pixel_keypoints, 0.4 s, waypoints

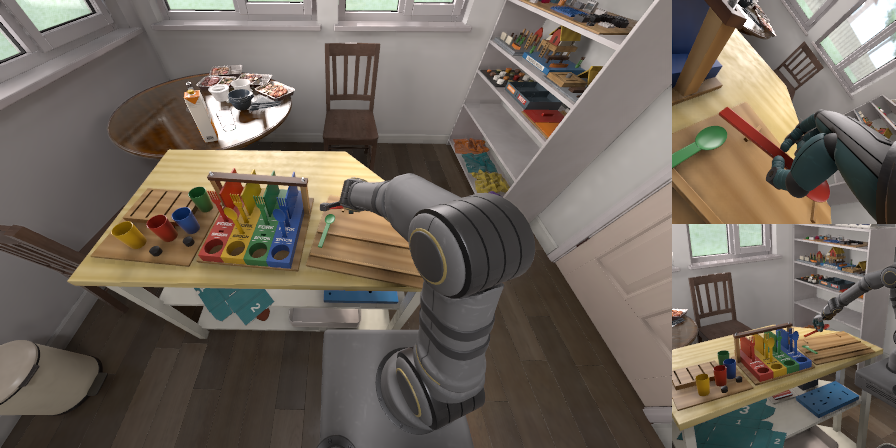R 49 -55 743, 4 53 85, 9 -85 53, 4, tips 15 27 91, 15 49 92, 5 37 54. Base. Head 0 52. Camera 644, 0 -62 -78

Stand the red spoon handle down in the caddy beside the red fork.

R465403380483439415482433406t500504498i500496498m500500500 B500500500
